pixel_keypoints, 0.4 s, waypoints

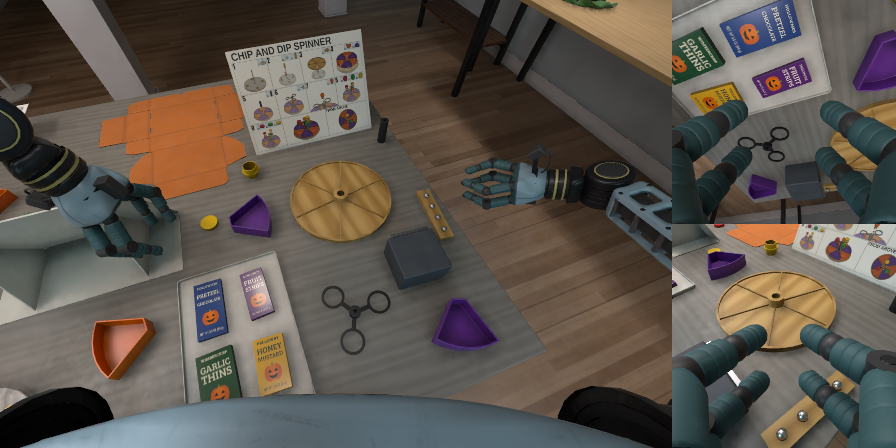R 298 -91 626, -83 -10 55, 42 -76 50, 21, tips 19 -18 131, 19 18 131, -19 18 131, -19 -18 131. L -302 15 463, 26 53 81, 0 -83 55, 46, tips 19 31 131, 19 -31 131, -19 -31 131, -19 31 132. Base. Head 0 57. Camera 676, 0 -54 -84

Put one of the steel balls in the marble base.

R663505653608496659617478654i500501499m500501499r500499499 L251452528327492524312546520t500500500i500500500m500499500r500500500 B500500500 E500500
